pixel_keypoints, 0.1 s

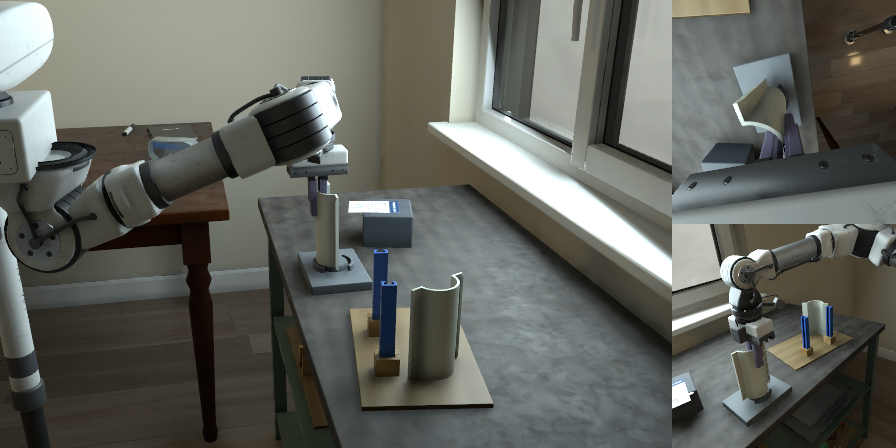R -36 -29 1385, 1 93 36, -98 8 -20, 5. Base. Camera 609, 0 -93 -36

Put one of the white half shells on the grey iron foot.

R480395503486483502477485503 B500500500
